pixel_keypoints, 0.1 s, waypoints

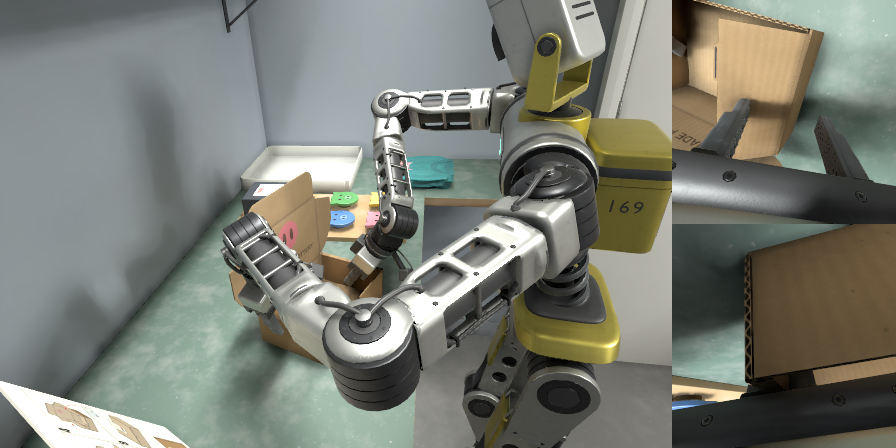R 36 124 1021, -43 61 66, -50 45 -74, 9. L -87 156 801, 19 65 74, -45 72 -52, 65. Base. Camera 643, -6 -87 -50

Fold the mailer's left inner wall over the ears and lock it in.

R540538503518578501513586506 L452578540447657541473600542 B500500500
